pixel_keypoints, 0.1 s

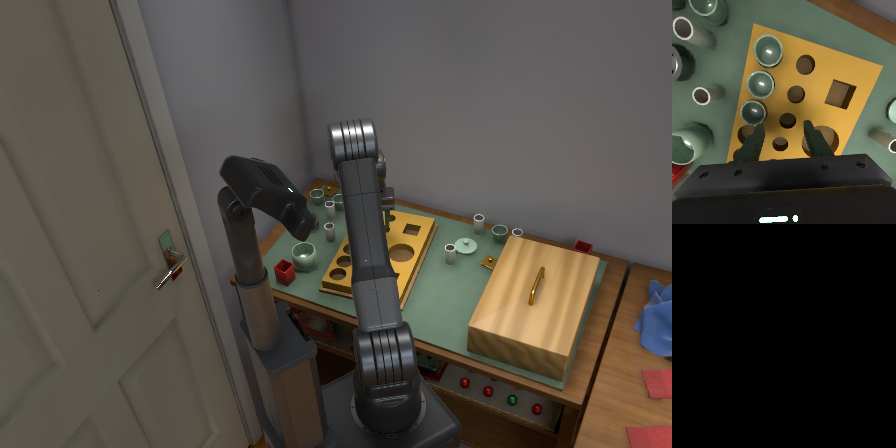R 111 -1 1991, 9 67 74, 100 -6 -6, 55. Base. Camera 1445, -9 -74 -66

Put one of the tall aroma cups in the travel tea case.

R555455493543502492570500492 B500500500
